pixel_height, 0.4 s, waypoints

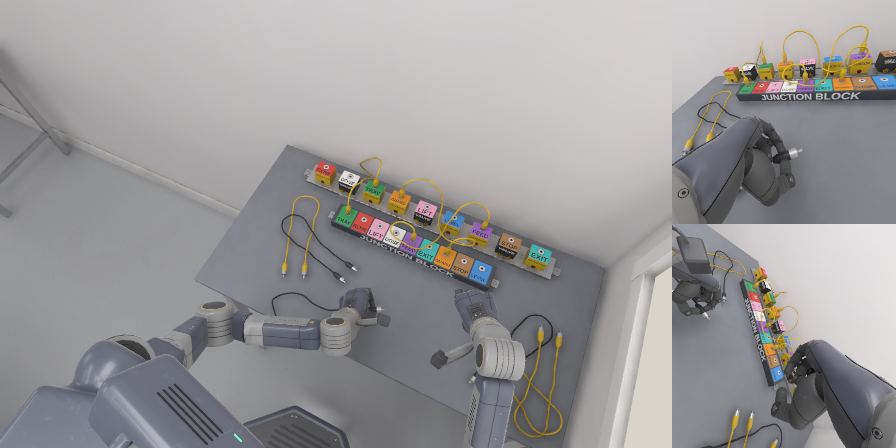R 265 1009 322, 23 96 15, -23 -9 97, 11, tips 17 29 106, 18 65 108, 6 43 74, -10 40 66, -21 39 59. L 62 1176 392, 41 91 1, 5 -1 -100, 3, tips 18 -34 106, 19 -58 107, 6 -45 62, -10 -43 56, -22 -42 51. Base. Camera 1236, -3 87 49, 100 3 0

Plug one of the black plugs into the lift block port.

R467315227500500500499t500501500i500500500m500500501r500500500l500500500 L374287120505536538497t501492496i501510494m500500500r500500500l500500500 B500500500
